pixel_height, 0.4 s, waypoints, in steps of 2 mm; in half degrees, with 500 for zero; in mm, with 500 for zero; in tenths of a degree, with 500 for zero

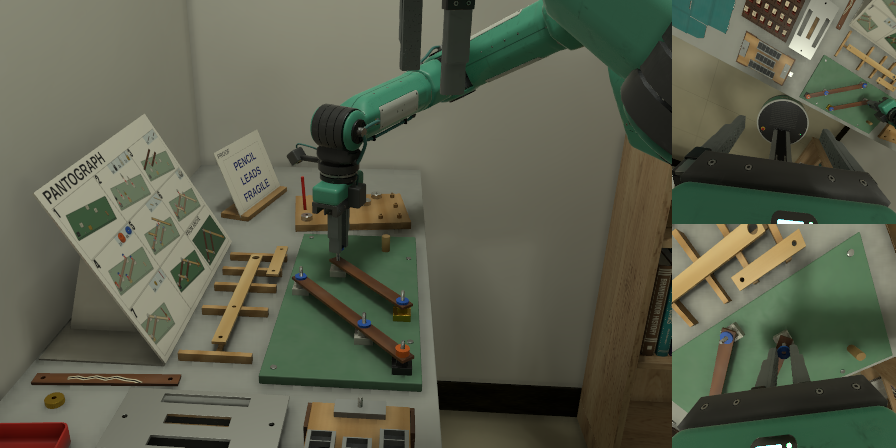R 3 504 1077, 0 100 0, 42 0 91, 18. L 90 124 660, 0 100 0, -21 0 98, 110. Base. Camera 1361, 0 40 92, 100 0 0

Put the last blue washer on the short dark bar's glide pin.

R338247423501499500482 L429068619500500500500 B500500500
